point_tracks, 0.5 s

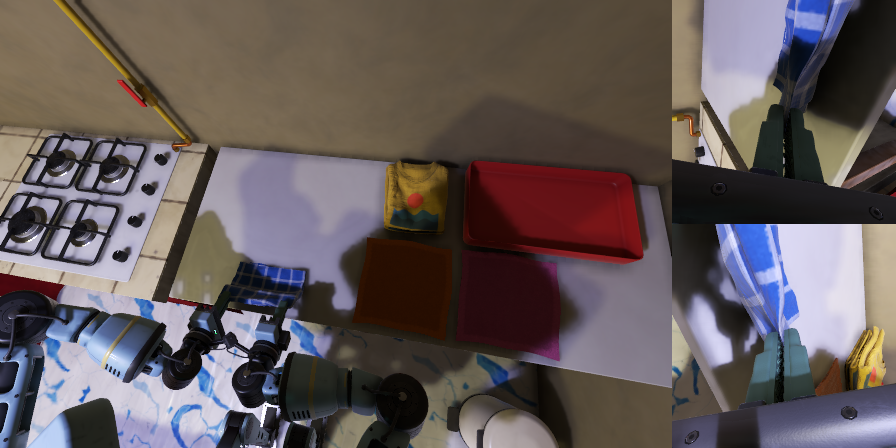R -140 221 818, 18 -57 80, 1 -81 -58, 3. L -302 202 848, 19 -57 80, 0 81 58, 4. Base. Camera 898, -11 -35 -93
0: (265.9, 346.4, 0.722)
1: (282.6, 308.9, 0.825)
2: (281.8, 303.1, 0.811)
10: (202.3, 333.8, 0.752)
11: (226.3, 299.3, 0.855)
12: (224.5, 293.4, 0.841)
base: (0.000, 0.000, 0.000)

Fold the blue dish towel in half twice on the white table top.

0: (262.6, 312.9, 0.675)
1: (281.2, 289.9, 0.791)
2: (281.3, 281.7, 0.784)
10: (194.7, 300.7, 0.705)
11: (222.2, 280.3, 0.821)
12: (221.7, 272.4, 0.813)
